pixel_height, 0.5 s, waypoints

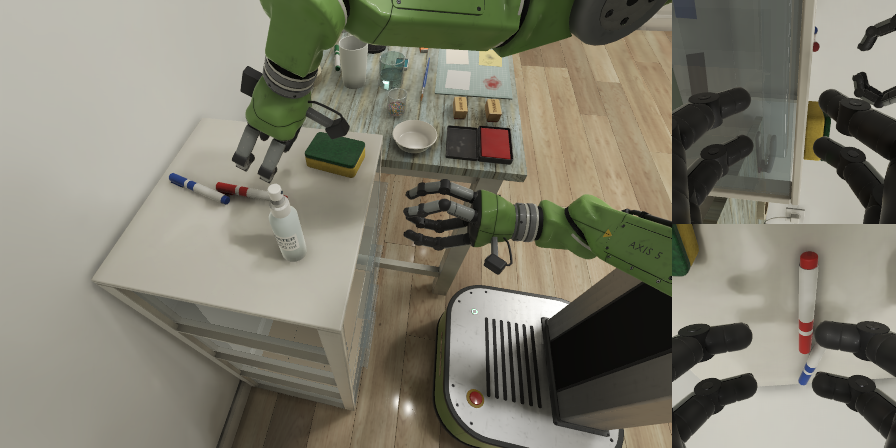R -131 360 386, -39 91 13, -32 0 -95, 35, tips 18 -26 131, 18 26 131, -18 26 131, -18 -26 131. L 99 458 334, -97 11 21, -10 -99 3, 43, tips 18 30 147, 18 -30 146, -18 -30 146, -18 30 146. Camera 656, -5 82 57, 100 7 0

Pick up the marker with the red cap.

R250189230500500501499t500499499i500500500m500499500r500500500 L379215185500501501501t500500500i500500500m500500500r500500500
